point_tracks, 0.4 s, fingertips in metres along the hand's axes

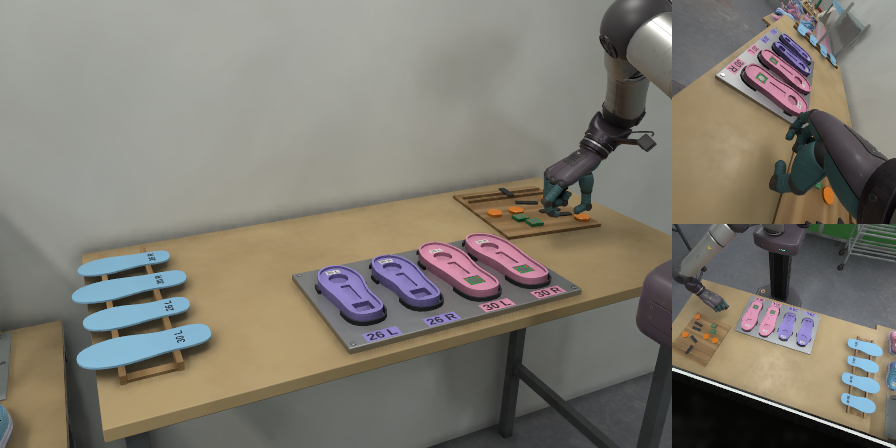R 463 -14 1261, 1 92 39, -95 13 -29, 21, tips 17 21 106, 17 72 108, 6 43 74, -10 40 66, -21 39 60. Base. Camera 555, -1 -92 -40
0: (572.7, 158.9, 1.214)
1: (572.8, 214.7, 1.267)
2: (555.6, 217.3, 1.255)
3 thumb: (0.017, 0.021, 0.106)
4 index: (0.017, 0.072, 0.108)
5 middle: (0.006, 0.043, 0.074)
6 ring: (-0.010, 0.040, 0.066)
7 little: (-0.021, 0.039, 0.060)
base: (0.000, 0.000, 0.000)

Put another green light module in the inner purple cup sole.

0: (571.6, 159.3, 1.217)
1: (571.9, 214.9, 1.270)
2: (554.7, 217.5, 1.258)
4 index: (0.016, 0.071, 0.107)
7 little: (-0.021, 0.039, 0.059)
base: (0.070, 0.000, -0.003)
